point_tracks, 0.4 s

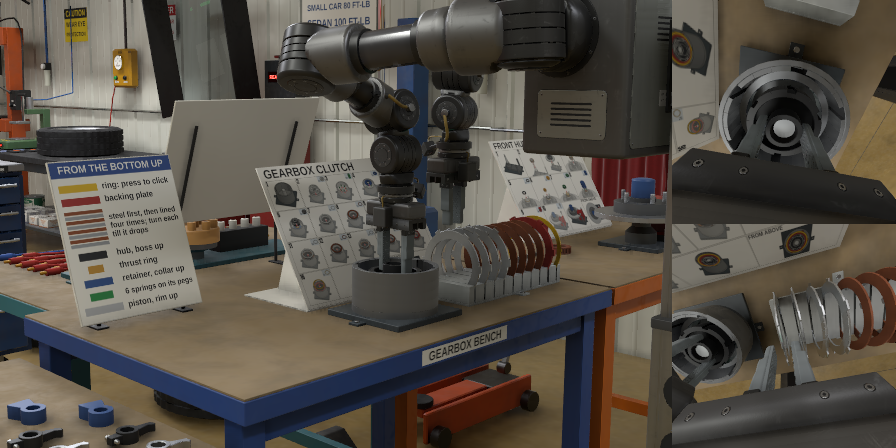R 231 -12 1873, 0 99 16, 72 -11 69, 22. L 111 77 1768, 0 99 15, 68 11 -72, 46. Camera 1268, 0 -99 -16
0: (452.8, 156.5, 1.854)
1: (445.0, 218.2, 1.858)
2: (458.3, 216.0, 1.887)
10: (394.8, 200.7, 1.749)
11: (407.3, 266.9, 1.744)
12: (381.7, 261.9, 1.791)

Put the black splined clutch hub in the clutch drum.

0: (453.4, 156.4, 1.853)
1: (445.4, 218.0, 1.858)
2: (458.6, 215.9, 1.886)
10: (394.8, 200.8, 1.749)
11: (410.3, 267.6, 1.739)
12: (378.9, 261.4, 1.797)
